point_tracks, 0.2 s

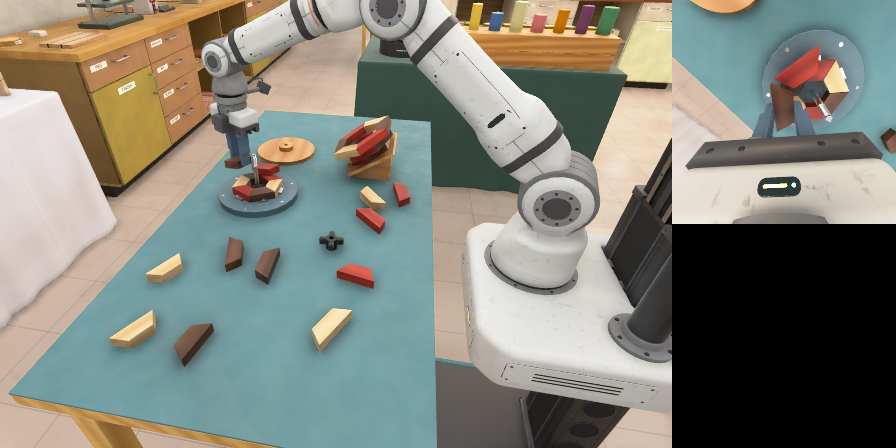R -225 -157 937, 0 81 59, 76 39 -52, 27. Base. Camera 513, 0 -81 -59
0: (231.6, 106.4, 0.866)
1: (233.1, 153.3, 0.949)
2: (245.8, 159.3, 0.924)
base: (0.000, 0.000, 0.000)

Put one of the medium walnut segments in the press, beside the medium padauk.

0: (232.3, 111.4, 0.872)
1: (237.3, 159.3, 0.949)
2: (242.7, 161.9, 0.938)
